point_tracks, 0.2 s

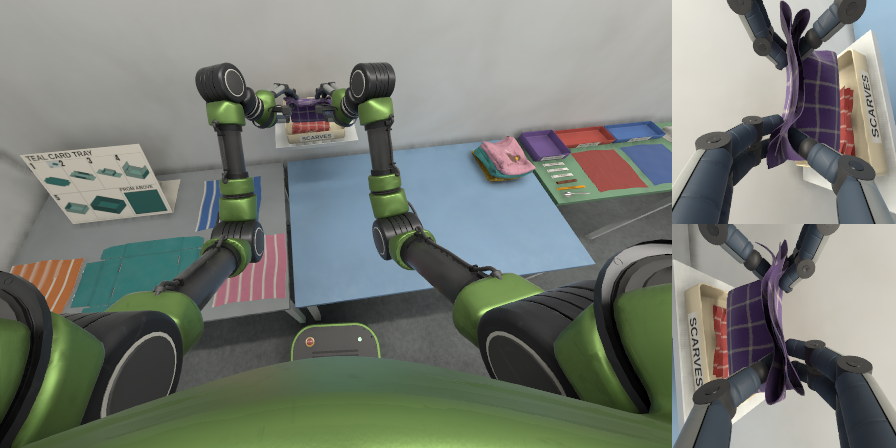R -41 -365 696, -53 -53 66, -1 -77 -63, 0, tips 0 -8 144, 12 8 145, -12 9 145. L -130 -362 694, 49 -55 67, 1 78 63, 0, tips 0 7 143, 12 -9 146, -12 -9 145. Base. Camera 1672, 0 -47 -88
0: (343.6, 107.7, 0.617)
1: (321.1, 102.8, 0.702)
2: (320.8, 95.3, 0.690)
3: (0.000, -0.008, 0.144)
4: (0.012, 0.008, 0.145)
5: (-0.012, 0.009, 0.145)
10: (261.9, 109.2, 0.614)
11: (291.0, 103.5, 0.700)
12: (290.2, 96.0, 0.688)
13: (0.000, 0.007, 0.143)
14: (0.012, -0.009, 0.146)
15: (-0.012, -0.009, 0.145)
base: (0.000, 0.000, 0.000)

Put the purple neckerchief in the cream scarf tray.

0: (343.3, 97.0, 0.628)
1: (321.5, 94.4, 0.715)
2: (321.2, 86.8, 0.703)
3: (0.000, 0.001, 0.140)
4: (0.012, 0.001, 0.142)
5: (-0.012, 0.003, 0.142)
10: (263.2, 97.9, 0.626)
11: (292.0, 94.9, 0.714)
12: (291.3, 87.3, 0.701)
13: (0.000, -0.001, 0.139)
14: (0.012, -0.001, 0.142)
15: (-0.012, -0.002, 0.142)
